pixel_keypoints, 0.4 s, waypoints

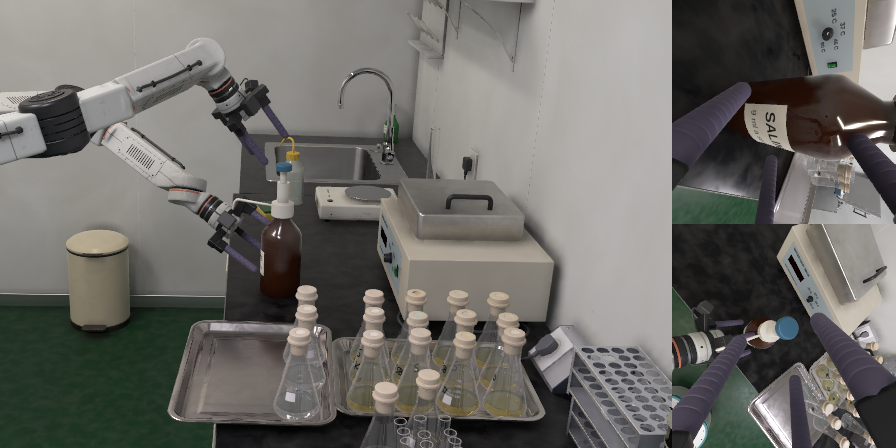R -157 -172 1926, 51 70 50, 77 -63 11, 87. L -163 67 2037, 80 60 -5, 53 -74 -40, 104. Camera 1643, 5 -94 -33

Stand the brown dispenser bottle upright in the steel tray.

R406418529418497528453454527 L392494500442516501421563498
